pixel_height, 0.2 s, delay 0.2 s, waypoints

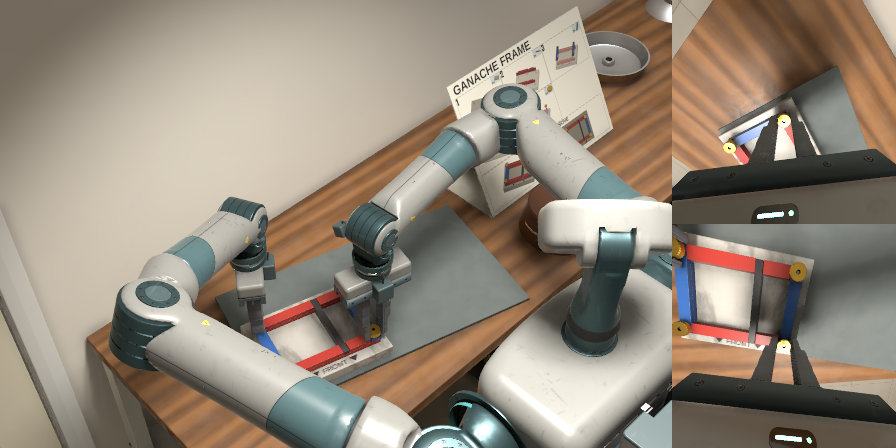R 22 1349 1071, 0 100 0, 87 0 48, 25. L -191 1348 1095, 0 100 0, -13 0 99, 24. Base. Camera 1413, -2 71 70, 100 3 0

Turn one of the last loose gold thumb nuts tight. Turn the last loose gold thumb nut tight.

R372328064499625500494 L256319066501625500493 B500499500
